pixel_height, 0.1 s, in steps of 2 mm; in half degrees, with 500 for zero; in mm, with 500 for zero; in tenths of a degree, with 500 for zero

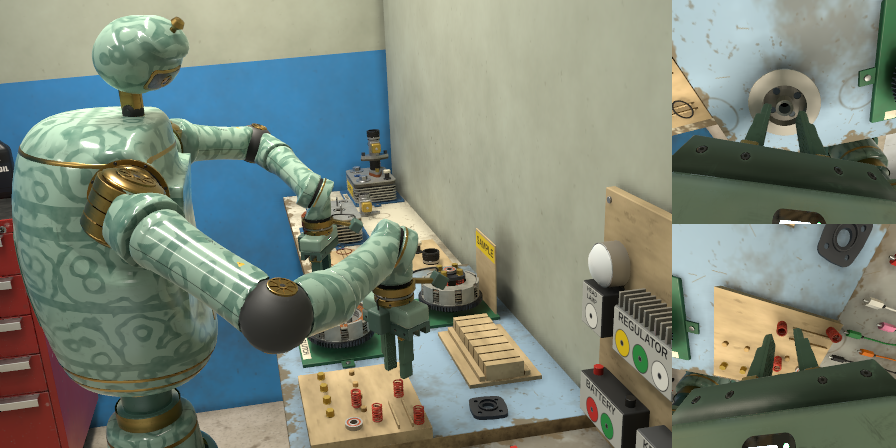R 58 601 1073, 1 100 1, 61 0 -79, 27. L -76 627 1514, 0 100 0, -35 0 -94, 35. Base. Camera 1519, -2 31 95, 100 7 0

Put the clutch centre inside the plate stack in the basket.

R396365458 L322284444 B500500500
